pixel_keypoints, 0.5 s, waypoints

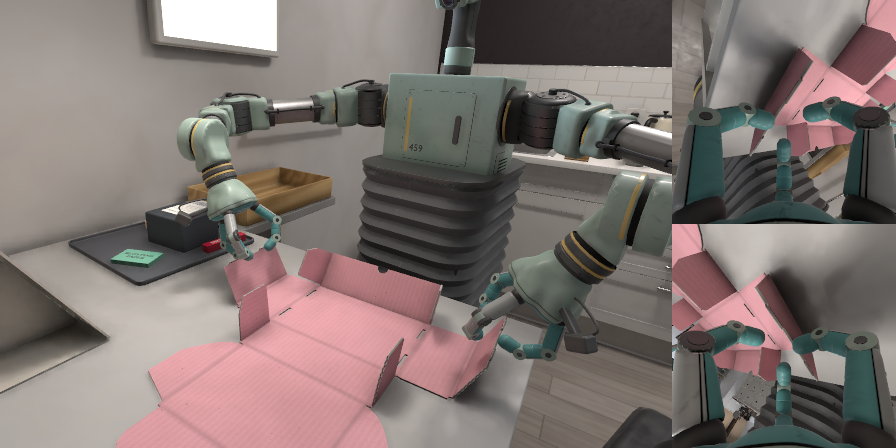R -152 62 742, 40 92 4, 8 -8 99, 38, tips 0 -31 133, 16 9 127, -26 15 133. L 206 152 539, -48 69 54, -81 -10 -58, 39, tips 0 31 133, 17 -10 127, -27 -15 133. Base. Camera 381, 5 -94 -34

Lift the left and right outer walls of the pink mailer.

R414444449430545458438534471t500501500i510507507m500500500 L678537530611636516641630519t500499500i511493508m500500500 B500500500
